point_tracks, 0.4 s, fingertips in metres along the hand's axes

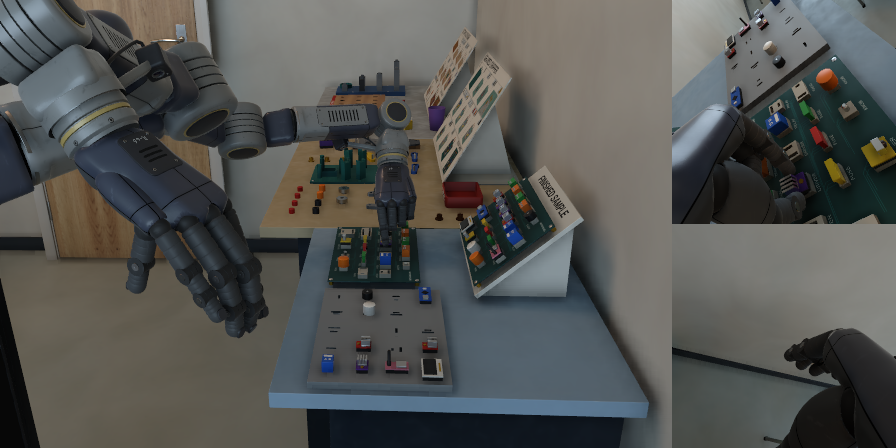R -117 56 548, 2 93 38, 90 15 -42, 96, tips 15 -12 123, 21 106 124, 4 106 125, -13 107 122, -28 104 102. L 97 25 1301, 4 95 32, 4 -33 94, 8, tips 15 -30 124, 17 -61 126, 6 -45 62, -10 -43 56, -22 -42 50. Base. Camera 1355, -3 -93 -38
0: (175.0, 149.7, 0.503)
1: (136.6, 279.3, 0.572)
2: (251.8, 306.8, 0.524)
3 thumb: (0.015, -0.012, 0.123)
4 index: (0.021, 0.106, 0.124)
5 middle: (0.004, 0.106, 0.125)
6 ring: (-0.013, 0.107, 0.122)
7 little: (-0.028, 0.104, 0.102)
10: (384.6, 175.6, 1.262)
11: (385.2, 233.3, 1.314)
12: (385.6, 238.3, 1.288)
13 thumb: (0.015, -0.030, 0.124)
14 index: (0.017, -0.061, 0.126)
15 middle: (0.006, -0.045, 0.062)
16 ring: (-0.010, -0.043, 0.056)
17 little: (-0.022, -0.042, 0.050)
base: (0.000, 0.000, 0.000)

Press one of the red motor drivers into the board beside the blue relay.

0: (174.8, 150.0, 0.503)
1: (136.4, 279.5, 0.572)
2: (251.6, 307.0, 0.523)
10: (384.6, 168.1, 1.255)
11: (385.2, 226.4, 1.308)
12: (385.7, 231.4, 1.280)
13 thumb: (0.015, -0.030, 0.125)
14 index: (0.015, -0.065, 0.125)
15 middle: (0.006, -0.044, 0.070)
16 ring: (-0.010, -0.041, 0.060)
17 little: (-0.022, -0.040, 0.056)
